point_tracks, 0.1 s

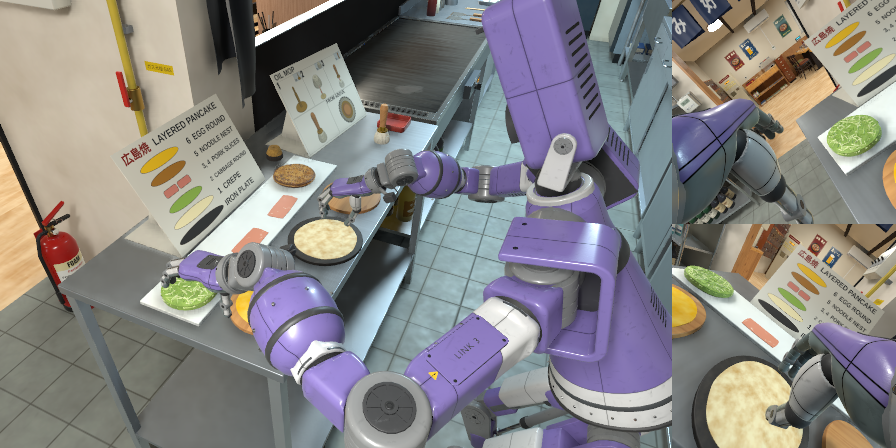R 1 -17 1232, -26 73 63, -94 -35 2, 46, tips 15 16 124, 21 77 125, 4 78 125, -13 78 121. L -246 126 877, -31 65 69, 82 55 -15, 96, tips 15 12 123, 21 -106 124, 4 -106 125, -13 -107 122. Base. Camera 824, 2 -80 -60
0: (348.2, 179.6, 1.157)
1: (347.3, 221.0, 1.231)
2: (323.2, 211.9, 1.233)
3: (0.015, 0.016, 0.124)
4: (0.021, 0.077, 0.125)
5: (0.004, 0.078, 0.125)
6: (-0.013, 0.078, 0.121)
10: (209.4, 252.3, 0.793)
11: (225.8, 310.2, 0.868)
12: (176.4, 273.9, 0.885)
13: (0.015, 0.012, 0.123)
14: (0.021, -0.106, 0.124)
15: (0.004, -0.106, 0.125)
16: (-0.013, -0.107, 0.122)
base: (0.000, 0.000, 0.000)

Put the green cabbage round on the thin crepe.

0: (330.3, 180.6, 1.141)
1: (330.7, 222.7, 1.216)
2: (305.8, 210.2, 1.225)
3: (0.015, 0.012, 0.124)
4: (0.021, 0.081, 0.125)
5: (0.004, 0.081, 0.125)
6: (-0.013, 0.082, 0.121)
10: (209.3, 252.4, 0.793)
11: (225.7, 310.3, 0.868)
12: (176.4, 274.0, 0.885)
